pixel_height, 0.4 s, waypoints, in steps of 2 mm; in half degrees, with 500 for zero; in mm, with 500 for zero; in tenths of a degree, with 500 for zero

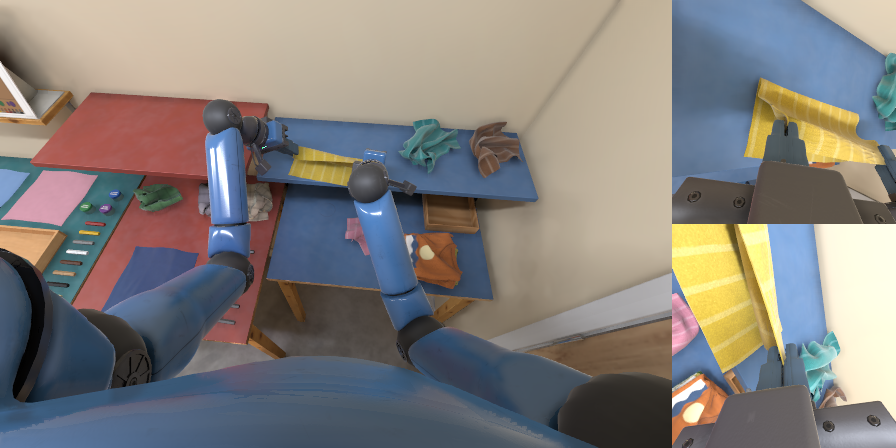R 101 560 520, 18 60 78, 13 -80 59, 6. L -117 558 573, 51 76 40, 86 -49 -16, 2. Base. Camera 1754, 0 86 52, 100 0 0

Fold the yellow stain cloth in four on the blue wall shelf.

R378143614498500501498 L295128615505498498498 B500500500
